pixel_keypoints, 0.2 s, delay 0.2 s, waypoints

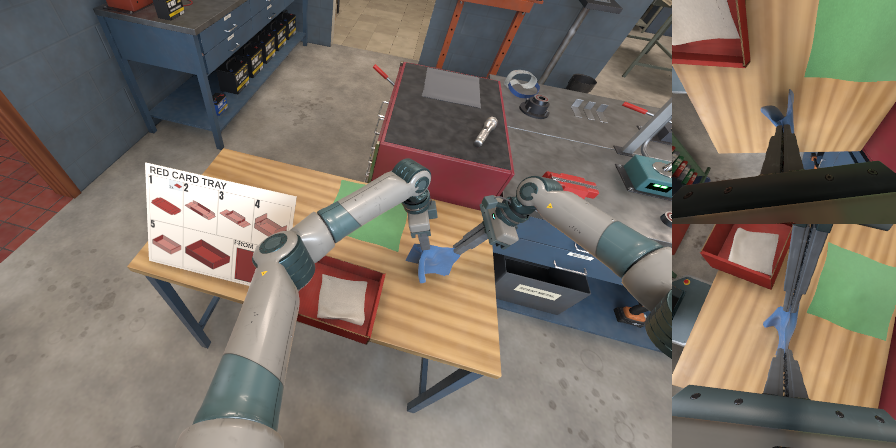R 352 70 889, -40 54 74, 9 -78 61, 3. L 254 58 888, 33 63 70, 9 -76 64, 2. Base. Camera 1650, 8 -62 -78

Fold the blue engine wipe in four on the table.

R653506494621540502621534496 L581479518587520508587526515 B500500500
